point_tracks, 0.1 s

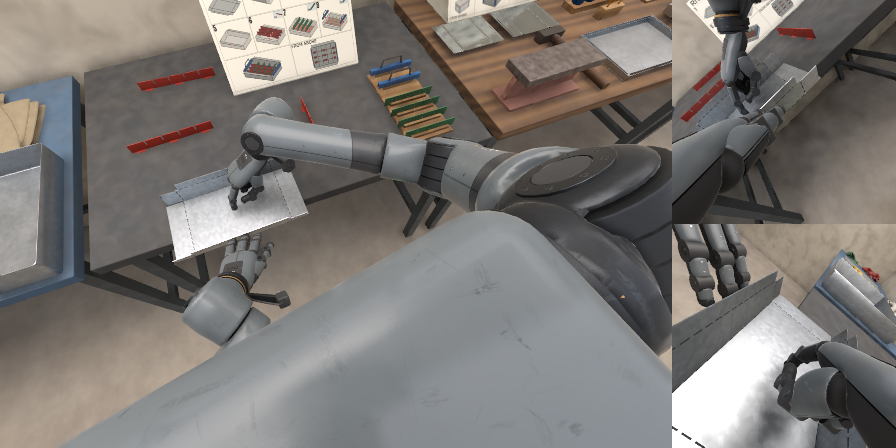R -203 -78 746, 8 39 92, -92 38 -9, 0, tips 35 77 94, 30 111 120, 6 40 65, -13 38 60. L -168 123 628, 3 50 87, 23 84 -49, 27, tips 59 -103 74, 33 -143 96, 6 -151 103, -22 -144 97. Base. Camera 1459, 0 -42 -91
0: (237.8, 165.7, 0.636)
1: (259.4, 191.2, 0.747)
2: (252.0, 194.1, 0.745)
3: (0.035, 0.077, 0.094)
4: (0.030, 0.111, 0.120)
5: (0.006, 0.040, 0.065)
6: (-0.013, 0.038, 0.060)
10: (239.1, 258.5, 0.524)
11: (257.9, 290.8, 0.616)
12: (255.8, 270.3, 0.639)
13: (0.059, -0.103, 0.074)
14: (0.033, -0.143, 0.096)
15: (0.006, -0.151, 0.103)
16: (-0.022, -0.144, 0.097)
base: (0.000, 0.000, 0.000)

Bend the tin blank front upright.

0: (240.2, 171.2, 0.654)
1: (264.3, 193.8, 0.764)
2: (257.3, 197.0, 0.764)
4: (0.028, 0.089, 0.125)
6: (-0.013, 0.037, 0.060)
10: (234.4, 249.3, 0.533)
11: (253.1, 283.3, 0.625)
12: (251.9, 262.0, 0.650)
13: (0.058, -0.103, 0.074)
14: (0.034, -0.143, 0.096)
15: (0.006, -0.156, 0.097)
16: (-0.022, -0.146, 0.095)
base: (0.000, 0.000, -0.001)
